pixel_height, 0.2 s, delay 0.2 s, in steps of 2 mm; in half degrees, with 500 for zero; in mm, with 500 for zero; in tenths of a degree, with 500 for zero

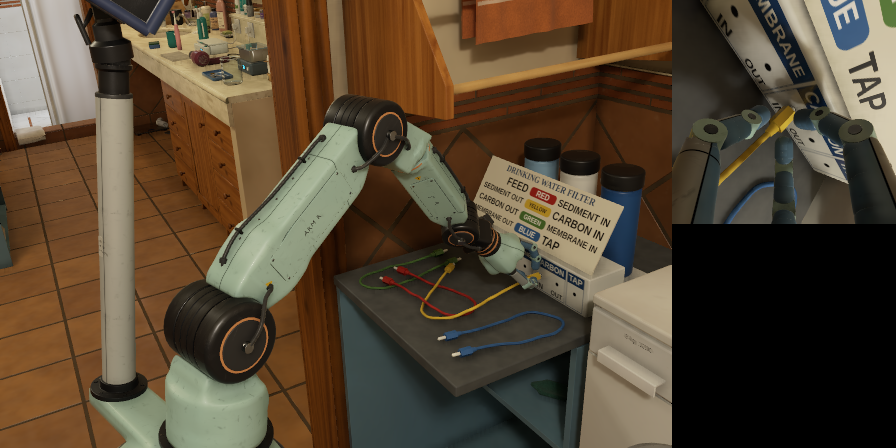R 363 710 1265, 65 67 35, 70 -36 -61, 24, tips 0 -23 150, 16 9 146, -16 9 145. Base. Camera 1487, -3 41 91, 100 7 0

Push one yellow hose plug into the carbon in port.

R528272388500500500489t500512497i500500500m505497501 B500500500
